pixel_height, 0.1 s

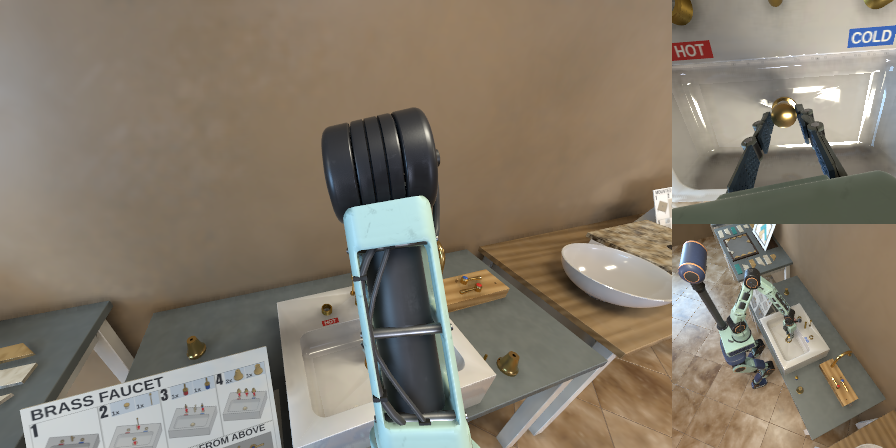R 109 634 419, -1 100 1, 88 1 47, 40. Base. Camera 765, 0 51 86, 100 0 0

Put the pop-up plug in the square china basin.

R376349116500500500491 B500500500
